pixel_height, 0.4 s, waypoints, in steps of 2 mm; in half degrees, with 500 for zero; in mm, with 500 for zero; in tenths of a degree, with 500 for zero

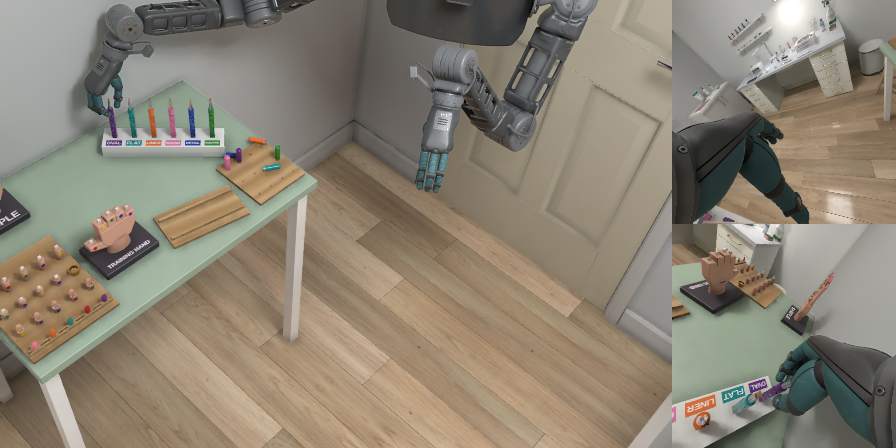R -463 1409 1551, 7 99 7, -68 10 -73, 18, tips 14 30 125, 24 63 125, 7 63 125, -10 40 66. L 282 1233 1227, 0 100 0, 19 0 98, 96, tips 15 12 123, 21 -106 124, 4 -106 125, -13 -107 122. Base. Camera 2301, 5 76 65, 100 -7 0

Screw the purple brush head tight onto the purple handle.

R110107446500500500491t501506500i500496500m500495500r500500500 L425165534 B500500500
